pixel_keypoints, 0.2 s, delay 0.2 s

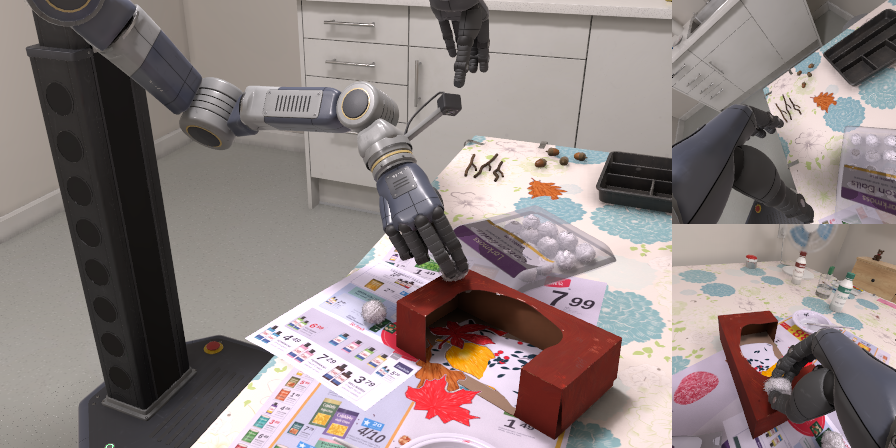R 149 49 883, 47 85 23, -5 28 -96, 12, tips 15 30 124, 23 57 125, 7 58 125, -10 41 65, -21 39 59. L 199 -226 1035, 6 92 38, -42 37 -83, 96, tips 15 12 123, 21 -106 124, 4 -106 125, -13 -107 122, -28 -104 102. Camera 1297, -3 -89 -45

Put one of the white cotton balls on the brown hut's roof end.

R574437501614553499617564504t500500500i500500500m500500500r500500499l500500500 L633147500621283500642261500
